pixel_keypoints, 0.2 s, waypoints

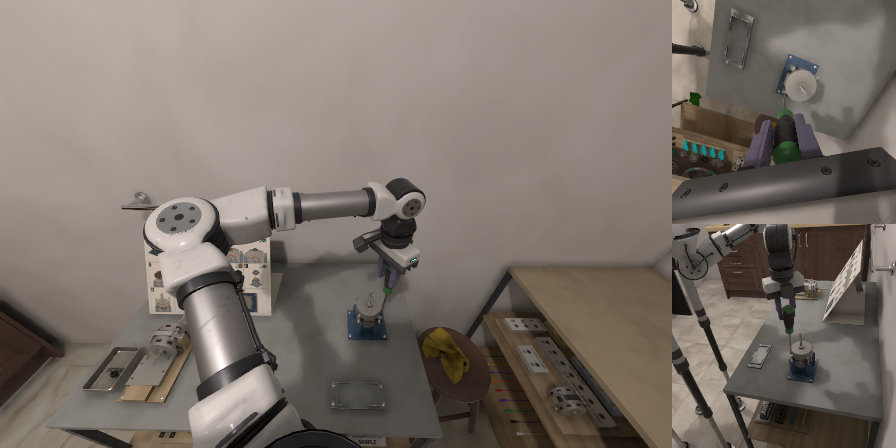R 129 134 561, 0 81 58, -53 -49 69, 29. Base. Camera 706, 0 -81 -58

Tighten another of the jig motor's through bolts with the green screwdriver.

R557523500558582517543574483 B499500500
